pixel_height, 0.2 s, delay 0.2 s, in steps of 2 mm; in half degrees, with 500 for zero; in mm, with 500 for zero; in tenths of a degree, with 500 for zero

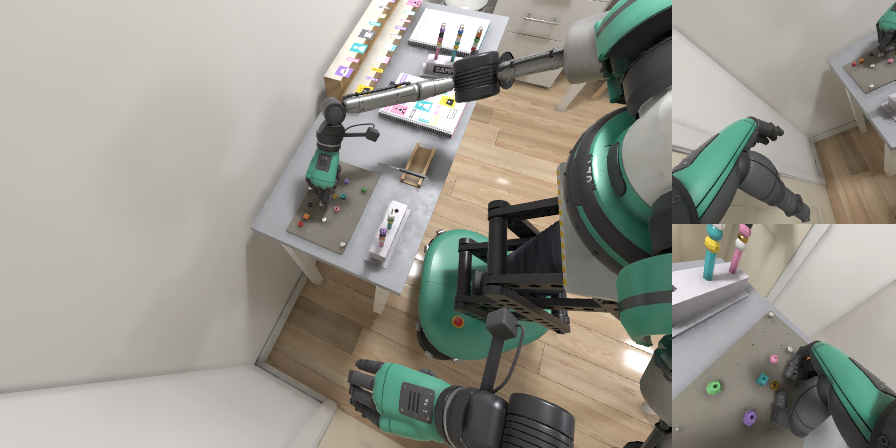R -81 715 399, 0 100 -1, -34 -1 -94, 10, tips 17 29 107, 18 65 108, 7 43 74, -10 40 66, -21 39 60. L 42 521 -38, 0 100 0, 98 0 -22, 96, tips 15 12 123, 21 -106 124, 4 -106 125, -13 -107 122, -28 -104 102. Base. Camera 1537, -9 92 39, 100 10 0

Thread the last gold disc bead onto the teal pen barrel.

R333196403500500500499t500501500i500499500m500500500r500500499l500500500 L396377508 B500500500
